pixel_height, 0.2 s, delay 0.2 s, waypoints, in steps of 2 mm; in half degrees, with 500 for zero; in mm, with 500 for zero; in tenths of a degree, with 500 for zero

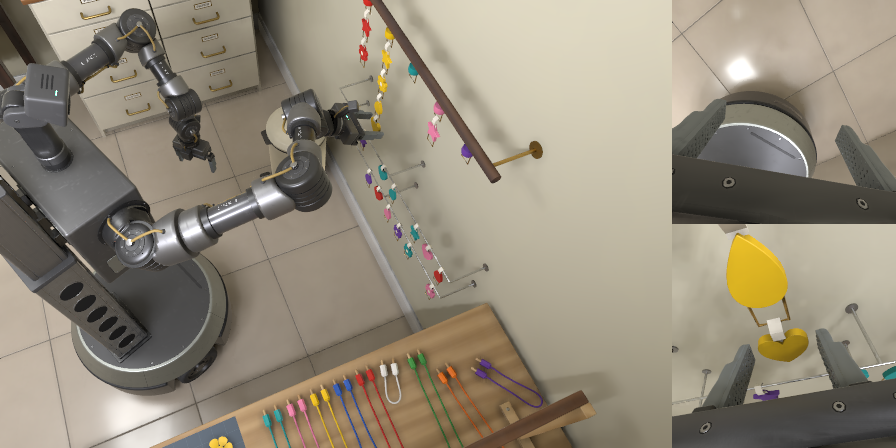R 149 1160 929, 81 47 35, 39 1 -92, 62. L -410 1509 1029, 0 100 0, 93 0 -36, 110. Base. Camera 2085, 4 88 47, 100 -4 0

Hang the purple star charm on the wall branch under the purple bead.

R360132438499499500496 L196162289500500500500 B500500500
